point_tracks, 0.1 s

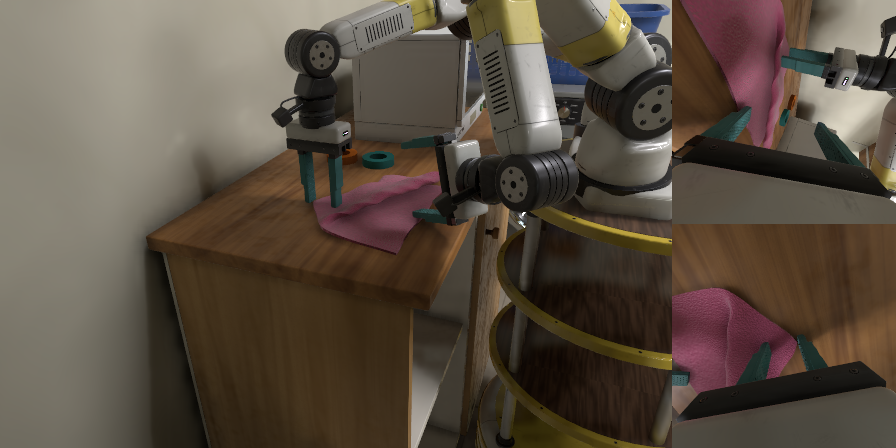R -24 -50 955, 6 89 44, -86 -18 48, 47. L 138 -77 868, -43 -8 90, -19 -96 -18, 109. Camera 1306, -5 -89 -45
0: (317.4, 134.6, 0.902)
1: (337.4, 199.1, 0.939)
2: (307.4, 193.6, 0.971)
10: (461.0, 178.6, 0.760)
11: (409.0, 141.2, 0.856)
12: (421.2, 214.6, 0.880)

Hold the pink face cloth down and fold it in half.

0: (320.9, 135.9, 0.899)
1: (338.7, 200.2, 0.939)
2: (312.4, 195.2, 0.967)
10: (460.8, 179.9, 0.762)
11: (408.8, 142.3, 0.858)
12: (421.5, 216.3, 0.881)
